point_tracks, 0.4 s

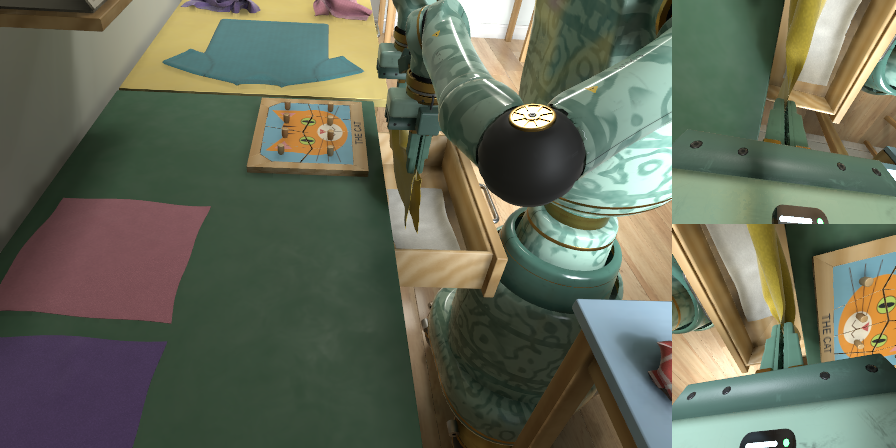R 124 -209 942, -6 77 64, -100 -3 -5, 3. L 127 -96 809, -5 77 64, 100 2 6, 2. Base. Camera 1307, 5 -76 -65
0: (411.2, 47.6, 0.865)
1: (407.5, 111.3, 0.942)
2: (395.4, 110.8, 0.941)
10: (426.5, 93.7, 0.733)
11: (420.8, 163.5, 0.810)
12: (407.0, 163.1, 0.809)
base: (0.000, 0.000, 0.000)

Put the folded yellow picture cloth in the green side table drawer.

0: (406.1, 64.2, 0.901)
1: (403.3, 124.0, 0.979)
2: (390.8, 123.5, 0.978)
10: (419.9, 110.7, 0.768)
11: (414.8, 176.0, 0.846)
12: (401.7, 175.6, 0.844)
